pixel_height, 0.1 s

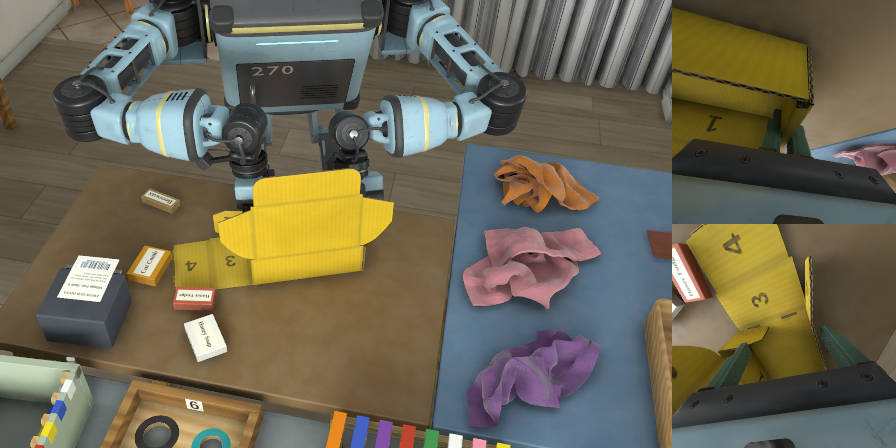R -133 965 985, 4 99 -14, -4 14 99, 98. L 63 995 984, 9 88 -47, 98 0 20, 9. Camera 1033, 2 70 72, 100 -2 0

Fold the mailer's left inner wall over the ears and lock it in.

R249215092501501500512 L355235038500500500498
